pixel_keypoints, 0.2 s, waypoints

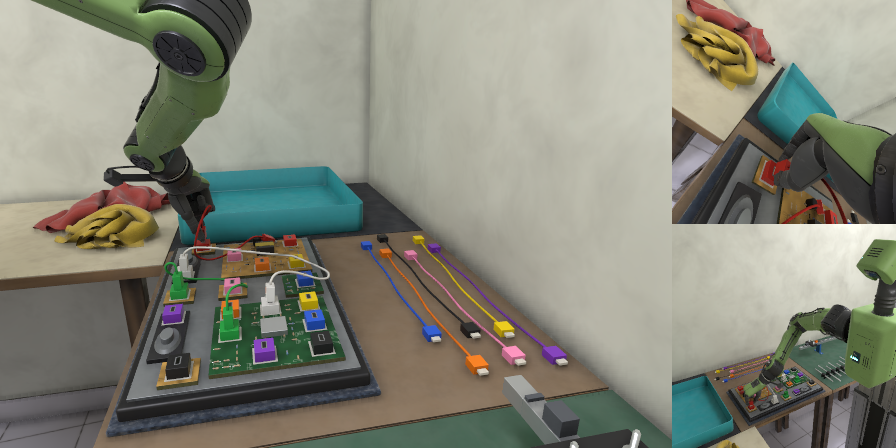R -263 13 863, 23 89 39, -10 -37 92, 6, tips 13 32 125, 16 61 127, 6 45 63, -10 43 56. Base. Camera 359, -1 -95 -32

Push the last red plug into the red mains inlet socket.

R343423502364514503366508497t504519494i502483494m500500501r500500500
